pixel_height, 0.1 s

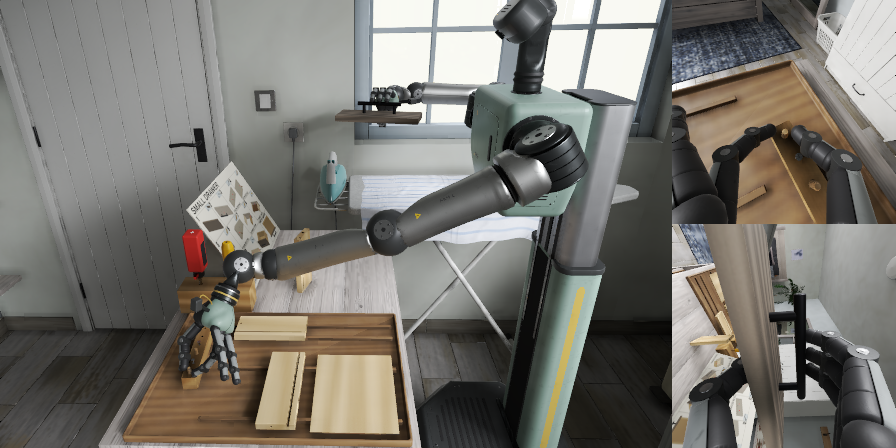R 133 282 1450, -30 2 -95, -1 -100 -2, 47, tips 0 -34 145, 23 30 146, 0 30 146, -23 30 147. L -318 673 745, -38 64 -66, -87 -1 49, 17, tips 0 18 145, 23 -102 129, 0 -17 147, -23 -103 129. Base. Camera 725, -1 42 91, 100 2 0

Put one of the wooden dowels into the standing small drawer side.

R379108444500500500485t500536487i500480494m500479494r500481496 L191367047500500500499t500500500i500499500m500501500r500501500 B500500500
